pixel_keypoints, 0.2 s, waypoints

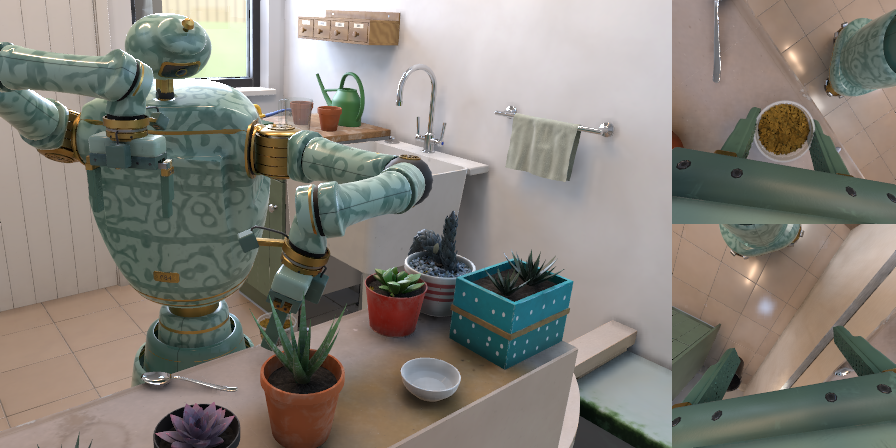R -341 -28 989, -4 94 33, 99 8 -11, 110. L -92 162 899, -34 86 37, 18 -33 93, 54. Camera 476, 4 -94 -33

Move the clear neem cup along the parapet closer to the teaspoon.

R292369499261470499334479499 L457584511439662508426697513
